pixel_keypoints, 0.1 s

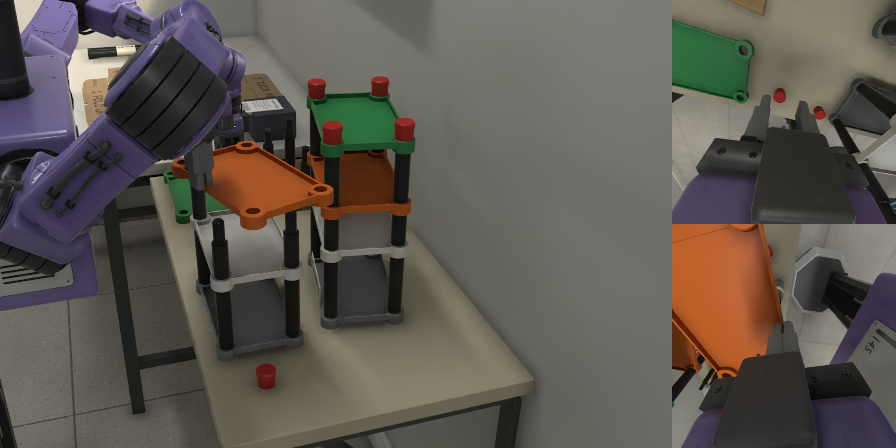R -194 -65 1137, 1 88 48, -80 29 -52, 3. L -216 -109 1568, -1 88 48, 40 45 -80, 38. Base. Camera 821, 1 -87 -49

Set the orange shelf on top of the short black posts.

R351303555364413551353418556 L388332500395426500387409500 B500500500
